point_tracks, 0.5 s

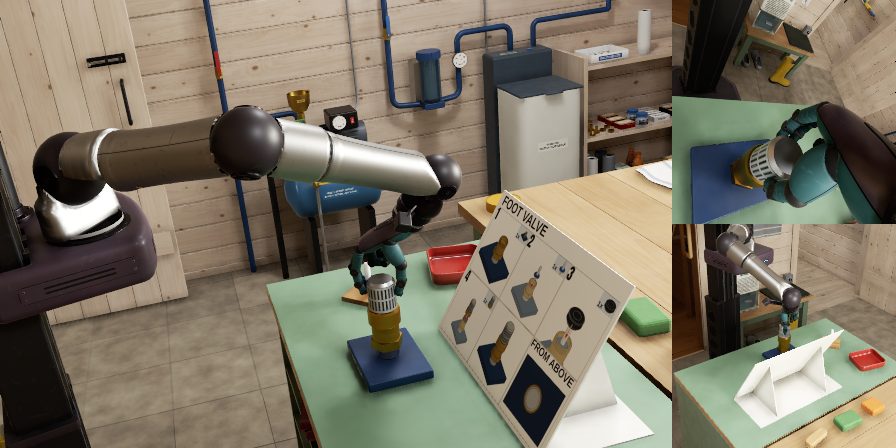R 80 112 1372, 11 91 39, -91 -7 42, 48, tips 15 15 124, 24 78 125, 6 78 125, -10 40 66, -22 39 59. Camera 805, -12 -91 -39
0: (373.7, 224.1, 1.325)
1: (398.1, 287.9, 1.358)
2: (362.5, 284.1, 1.386)
3: (0.015, 0.015, 0.124)
4: (0.024, 0.078, 0.125)
5: (0.006, 0.078, 0.125)
6: (-0.010, 0.040, 0.066)
7: (-0.022, 0.039, 0.059)

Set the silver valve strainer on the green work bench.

0: (373.8, 224.5, 1.324)
1: (393.2, 286.5, 1.365)
2: (367.2, 286.4, 1.377)
3: (0.019, 0.057, 0.111)
4: (0.022, 0.054, 0.120)
5: (0.005, 0.054, 0.118)
6: (-0.010, 0.040, 0.061)
7: (-0.020, 0.039, 0.056)
